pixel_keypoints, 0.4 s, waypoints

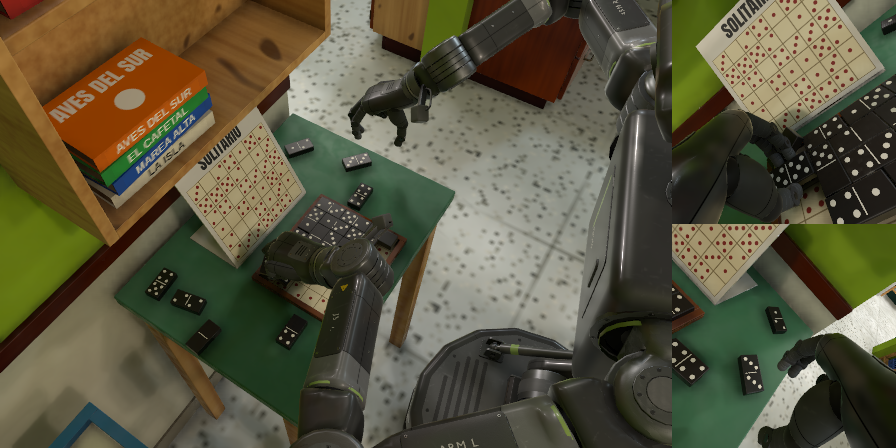R 84 -174 1093, 0 55 83, -94 -28 19, 64, tips 15 7 124, 24 86 126, 7 86 126, -10 40 66, -21 39 60. L -81 77 968, -22 42 88, 81 59 -8, 23, tips 15 -27 124, 24 -65 125, 6 -65 125, -10 -43 56, -22 -42 51. Base. Camera 877, 0 -56 -83

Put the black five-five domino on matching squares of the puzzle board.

R545299500564376499520358500t500500500i500500500m500500500r500500499l500500500 L464525502460573502447558501t501489498i500504499m500504499r500500500l501501501 B500500500
